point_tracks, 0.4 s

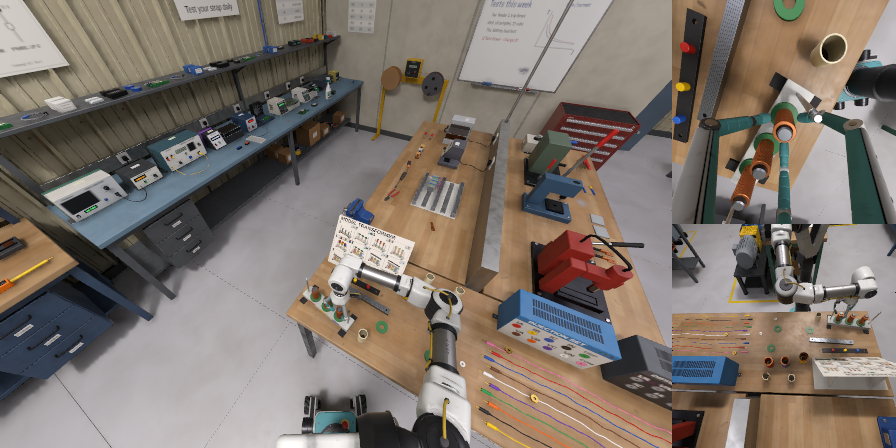R 19 402 1041, 0 68 73, -62 57 -53, 47, tips 0 -30 199, 26 15 199, -26 15 199. Base. Camera 1137, 0 -68 -73
0: (339.3, 298.3, 0.953)
1: (343.4, 304.0, 1.058)
2: (334.5, 315.2, 1.023)
3: (0.000, -0.030, 0.199)
4: (0.026, 0.015, 0.199)
5: (-0.026, 0.015, 0.199)
base: (0.000, 0.000, 0.000)

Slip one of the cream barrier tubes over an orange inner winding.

0: (344.0, 294.0, 0.892)
1: (348.5, 299.8, 1.000)
2: (337.9, 313.2, 0.959)
3: (0.000, -0.035, 0.199)
4: (0.030, 0.017, 0.199)
5: (-0.030, 0.017, 0.199)
